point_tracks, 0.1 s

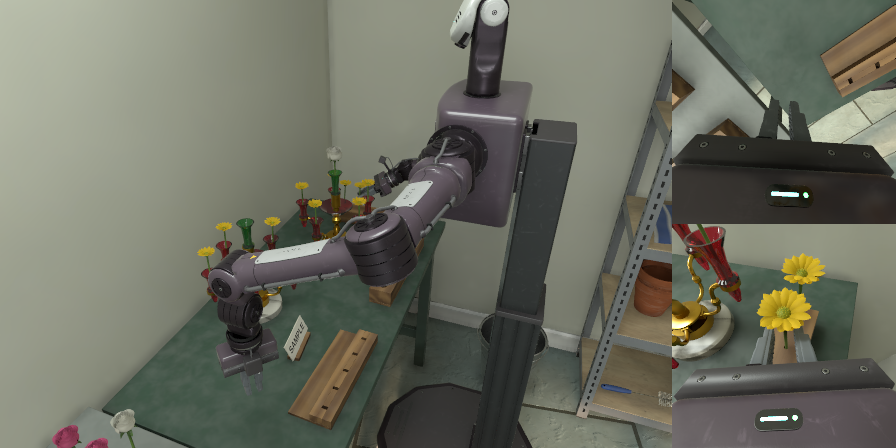R 99 -112 1902, -85 45 27, 0 -51 86, 24. L -171 335 1003, 3 86 51, 90 -24 36, 12. Base. Camera 984, -3 -86 -51
0: (387.0, 179.9, 1.871)
1: (360.4, 197.1, 1.884)
2: (359.9, 192.0, 1.921)
10: (245.2, 342.2, 0.942)
11: (259.8, 382.1, 1.009)
12: (244.7, 387.8, 0.997)
base: (0.000, 0.000, 0.000)

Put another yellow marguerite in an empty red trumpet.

0: (385.4, 180.6, 1.872)
1: (358.9, 197.7, 1.885)
2: (358.4, 192.6, 1.923)
10: (245.2, 342.2, 0.942)
11: (259.8, 382.1, 1.009)
12: (244.7, 387.9, 0.997)
